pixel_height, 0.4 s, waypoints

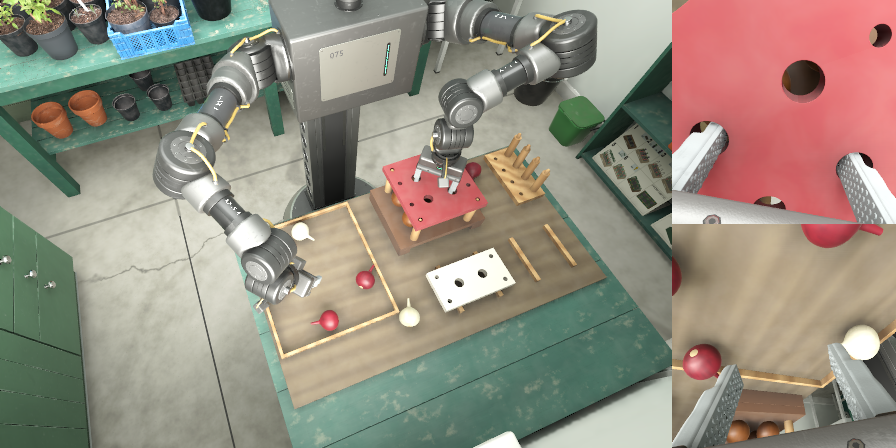R -81 935 373, 25 86 43, -86 0 51, 68. L 265 913 618, 0 100 0, -92 0 40, 85. Base. Camera 1068, 0 88 48, 100 0 0

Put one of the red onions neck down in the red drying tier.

R303272133 L433184155500500500515 B500500500
